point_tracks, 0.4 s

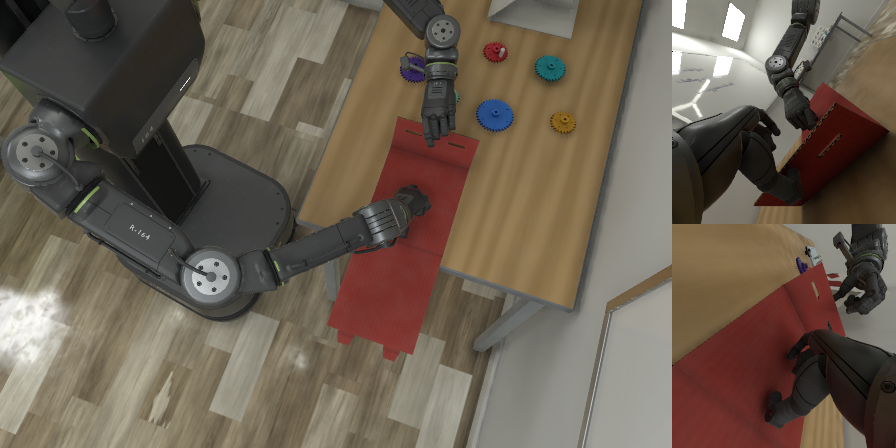R 152 -14 1238, 35 43 84, 34 -89 31, 32, tips 12 9 91, 13 69 92, 5 37 62, -9 33 56, -18 33 50. L 196 -165 1216, 17 82 54, 29 -57 77, 33, tips 13 -8 91, 13 -70 92, 5 -37 63, -8 -34 56, -18 -33 50. Base. Camera 1160, -2 -35 -94
0: (394.5, 187.8, 1.138)
1: (406.5, 227.3, 1.230)
2: (414.1, 204.7, 1.246)
3: (0.012, 0.009, 0.091)
4: (0.013, 0.069, 0.092)
5: (0.005, 0.037, 0.062)
6: (-0.009, 0.033, 0.056)
7: (-0.018, 0.033, 0.050)
10: (428.4, 82.8, 1.151)
11: (436.0, 133.9, 1.237)
12: (431.6, 146.3, 1.196)
13: (0.013, -0.008, 0.091)
14: (0.013, -0.070, 0.092)
15: (0.005, -0.037, 0.063)
16: (-0.008, -0.034, 0.056)
17: (-0.018, -0.033, 0.050)
base: (0.000, 0.000, 0.000)

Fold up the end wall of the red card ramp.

0: (393.9, 189.0, 1.144)
1: (405.6, 228.2, 1.237)
2: (413.5, 205.0, 1.253)
3: (0.020, 0.008, 0.091)
4: (0.013, 0.071, 0.092)
5: (0.006, 0.036, 0.063)
10: (425.1, 92.6, 1.139)
11: (432.3, 145.8, 1.219)
12: (428.2, 157.1, 1.178)
13: (0.013, -0.010, 0.091)
14: (0.012, -0.070, 0.092)
15: (0.005, -0.037, 0.062)
16: (-0.009, -0.034, 0.055)
base: (0.000, 0.000, -0.001)
